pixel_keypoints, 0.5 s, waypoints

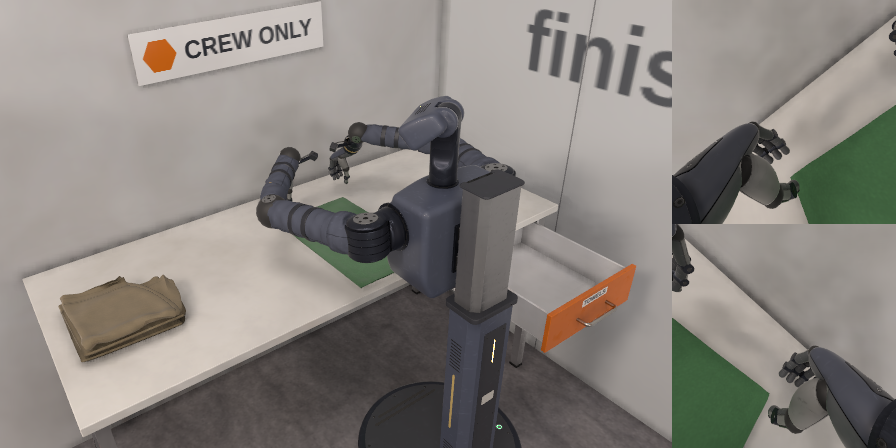R 17 -170 2189, 9 88 46, -64 -31 71, 43, tips 14 18 124, 21 76 125, 4 76 125, -13 76 122, -28 78 109. L -181 -85 2083, 8 87 48, 55 36 -75, 39, tips 15 -20 124, 22 -74 125, 4 -74 125, -13 -74 122, -28 -76 109. Base. Camera 1877, -4 -86 -51

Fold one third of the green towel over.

R498392502505441504496434500t501506500i500496500m500499500r500498500l500498500 L444421503452471505445464501t501494500i499502500m500501500r500501500l500500500 B500500500
